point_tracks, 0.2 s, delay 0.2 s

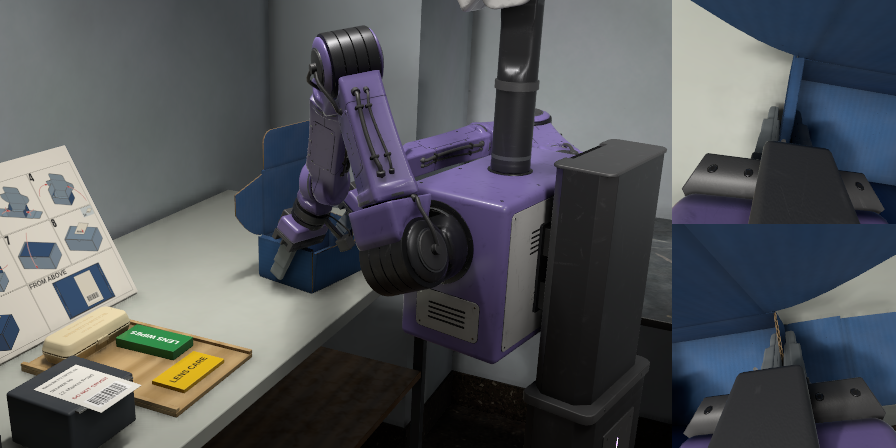R 12 17 1774, -48 64 60, 61 -25 75, 6. L -101 85 1603, -39 77 51, 63 -18 76, 16. Base. Camera 1475, 1 -95 -33
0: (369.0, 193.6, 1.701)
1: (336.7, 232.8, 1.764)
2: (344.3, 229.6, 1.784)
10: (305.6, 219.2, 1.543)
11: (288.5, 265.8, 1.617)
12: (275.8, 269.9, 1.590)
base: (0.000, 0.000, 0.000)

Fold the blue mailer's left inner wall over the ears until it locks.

0: (368.4, 194.6, 1.705)
1: (337.3, 233.4, 1.770)
2: (343.2, 231.0, 1.785)
10: (305.4, 226.7, 1.547)
11: (287.5, 273.0, 1.620)
12: (275.5, 276.8, 1.594)
